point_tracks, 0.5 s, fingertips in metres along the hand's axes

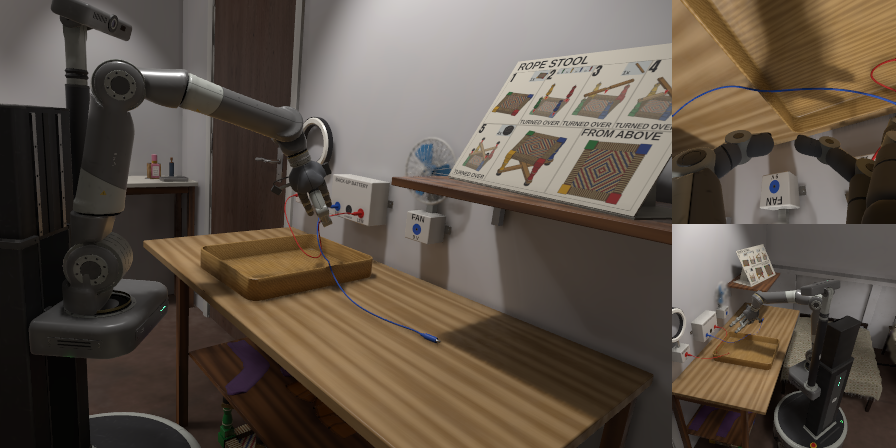R -27 -6 1250, 37 88 31, -15 -27 95, 22, tips 0 -24 158, 30 122 159, 0 22 160, -30 125 157. Base. Camera 439, 8 -97 -22
0: (308.6, 181.4, 1.213)
1: (326.2, 222.8, 1.230)
2: (324.2, 218.8, 1.270)
3 thumb: (0.000, -0.024, 0.158)
4 index: (0.030, 0.122, 0.159)
5 middle: (0.000, 0.022, 0.160)
6 ring: (-0.030, 0.125, 0.157)
base: (0.000, 0.000, 0.000)

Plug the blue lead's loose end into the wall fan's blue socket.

0: (314.1, 201.0, 1.124)
1: (334.0, 245.5, 1.128)
2: (335.6, 240.5, 1.169)
4 index: (0.030, 0.126, 0.156)
5 middle: (0.000, 0.023, 0.160)
